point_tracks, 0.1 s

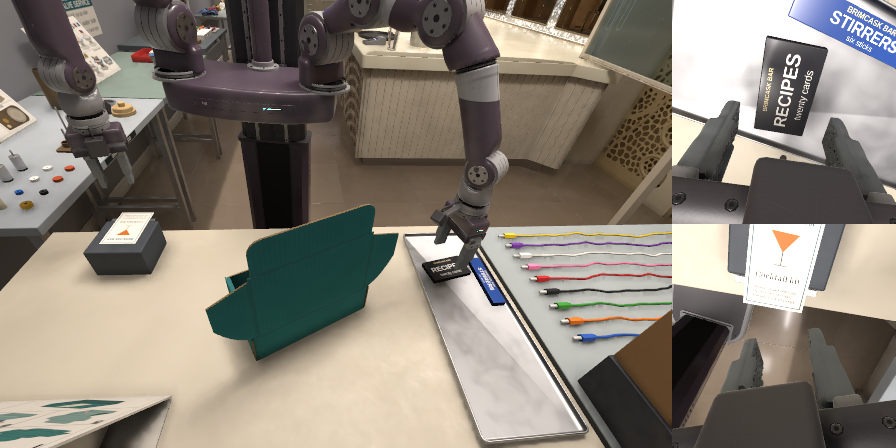R -505 -104 715, -6 76 65, -90 24 -37, 42. L 273 65 740, -6 76 64, 31 63 -71, 76. Base. Camera 581, 6 -77 -64
0: (92.4, 127.8, 0.637)
1: (131.1, 175.2, 0.726)
2: (99.7, 180.4, 0.703)
10: (466.6, 210.6, 0.663)
11: (461.8, 264.8, 0.706)
12: (438.7, 237.1, 0.774)
base: (0.000, 0.000, 0.000)

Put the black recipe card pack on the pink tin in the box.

0: (92.7, 127.8, 0.637)
1: (131.4, 175.3, 0.726)
2: (100.0, 180.4, 0.703)
10: (464.3, 223.7, 0.688)
11: (460.1, 275.4, 0.731)
12: (437.8, 247.8, 0.799)
